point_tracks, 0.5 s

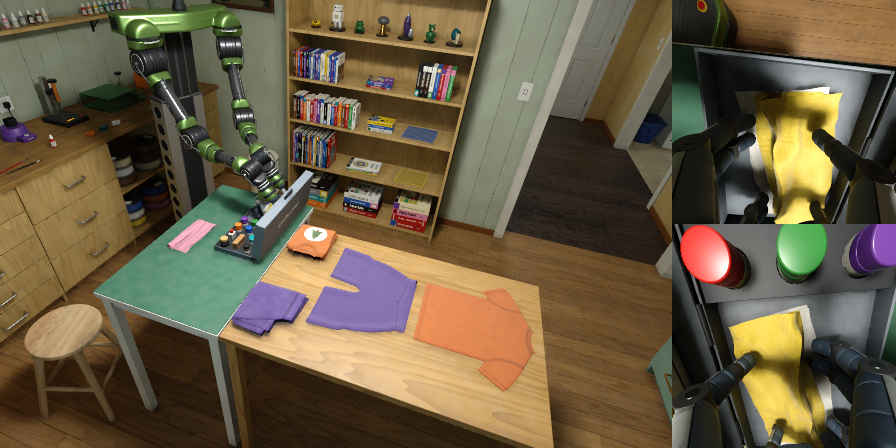R -313 -37 1838, -6 81 59, -94 -24 23, 60, tips 0 -39 145, 12 38 146, -12 38 146. L -290 -107 1936, -6 81 59, 94 24 -24, 61, tips 0 40 146, 12 -38 146, -12 -39 147. Base. Camera 1895, 6 -81 -58
0: (266.1, 192.9, 1.767)
1: (275.0, 217.1, 1.828)
2: (259.5, 213.0, 1.847)
3: (0.000, -0.039, 0.145)
4: (0.012, 0.038, 0.146)
5: (-0.012, 0.038, 0.146)
10: (274.5, 179.4, 1.866)
11: (282.8, 202.9, 1.926)
12: (267.7, 199.1, 1.945)
13: (0.000, 0.040, 0.146)
14: (0.012, -0.038, 0.146)
15: (-0.012, -0.039, 0.147)
base: (0.000, 0.000, 0.000)

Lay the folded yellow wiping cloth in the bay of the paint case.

0: (263.2, 193.3, 1.759)
1: (272.2, 217.1, 1.819)
2: (260.0, 214.9, 1.835)
3: (0.000, -0.027, 0.144)
4: (0.012, 0.028, 0.146)
5: (-0.012, 0.028, 0.146)
10: (274.5, 179.4, 1.866)
11: (282.9, 202.9, 1.926)
12: (267.6, 199.1, 1.945)
14: (0.012, -0.039, 0.146)
